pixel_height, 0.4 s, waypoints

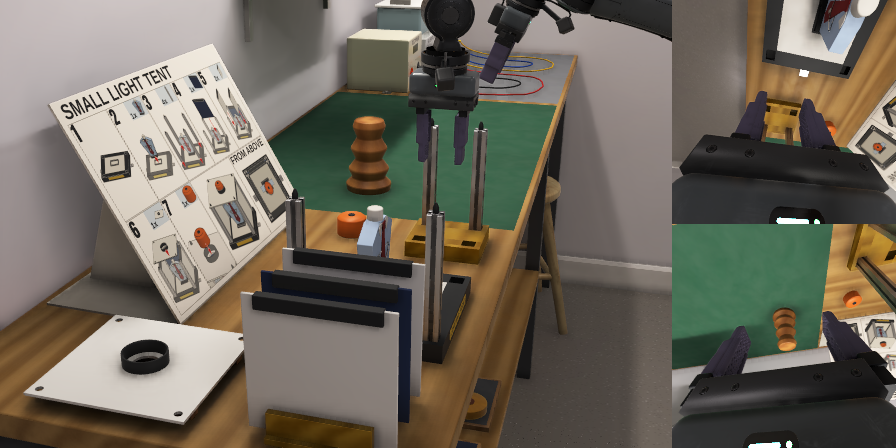R 293 339 1663, -36 93 10, -30 -1 -95, 94. L 155 384 1271, 0 100 0, -96 0 30, 43. Base. Camera 606, 0 36 93, 100 1 0

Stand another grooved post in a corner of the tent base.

R491069267500500500500 L436112246500501500500
